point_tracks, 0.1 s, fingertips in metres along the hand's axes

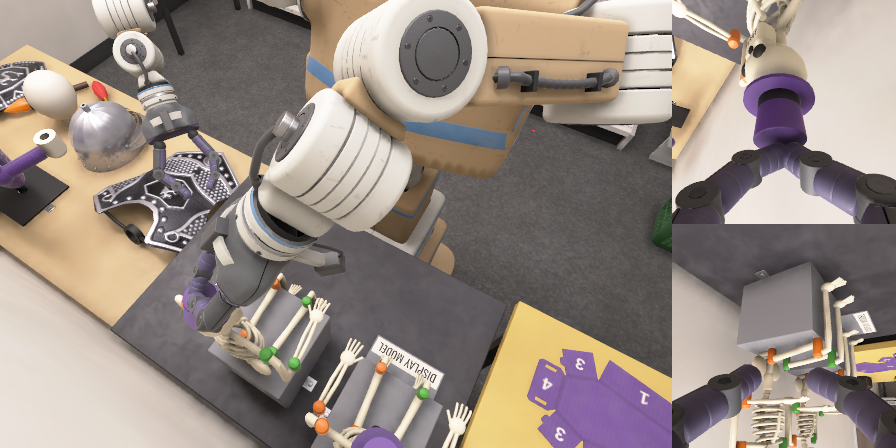R -251 -67 717, 34 92 20, 90 -38 22, 28, tips 0 -22 146, 0 22 146. L -139 70 398, -60 46 66, 8 85 -52, 0, tips 0 6 144, 0 -3 146. Base. Camera 832, 0 -51 -86
0: (167.9, 121.8, 0.693)
1: (183.3, 191.0, 0.711)
2: (209.1, 181.4, 0.722)
3 thumb: (0.000, -0.022, 0.146)
4 index: (0.000, 0.022, 0.146)
10: (252.1, 241.7, 0.319)
11: (196.0, 301.9, 0.393)
12: (198.0, 283.2, 0.403)
13 thumb: (0.000, 0.006, 0.144)
14 index: (0.000, -0.003, 0.146)
base: (0.000, 0.000, 0.000)

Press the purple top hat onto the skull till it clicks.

0: (167.3, 122.0, 0.692)
1: (182.6, 191.2, 0.711)
2: (208.6, 181.6, 0.722)
3 thumb: (0.000, -0.023, 0.146)
10: (263.4, 234.9, 0.304)
11: (202.9, 297.3, 0.379)
12: (204.7, 277.8, 0.389)
13 thumb: (0.000, 0.023, 0.145)
14 index: (0.000, -0.018, 0.146)
